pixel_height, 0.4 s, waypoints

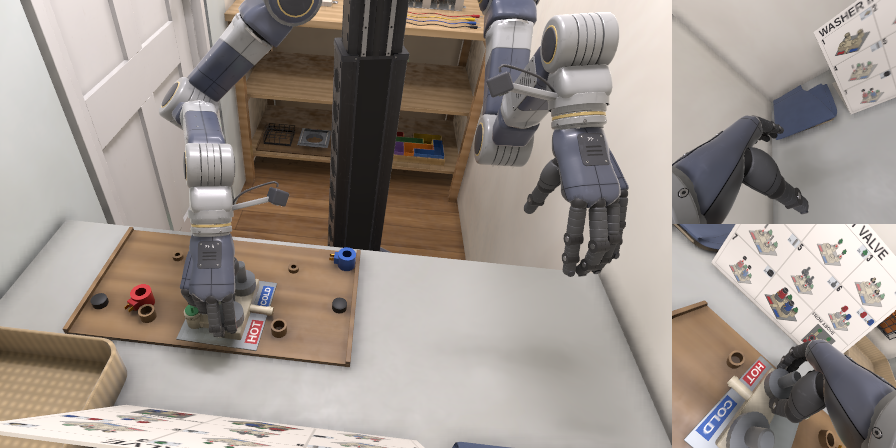R -149 606 455, 1 100 0, 6 0 -100, 39, tips 15 19 124, 24 73 126, 6 73 125, -10 42 56, -22 42 51. L 298 401 439, -1 100 -2, -14 1 99, 96, tips 15 12 123, 21 -106 124, 4 -106 125, -13 -107 122, -28 -104 102. Base. Camera 657, 3 67 74, 100 -4 0

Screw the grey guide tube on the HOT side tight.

R228312052501594500485t502514498i499492499m500495498r500500500l500500500 L550233257 B500500500
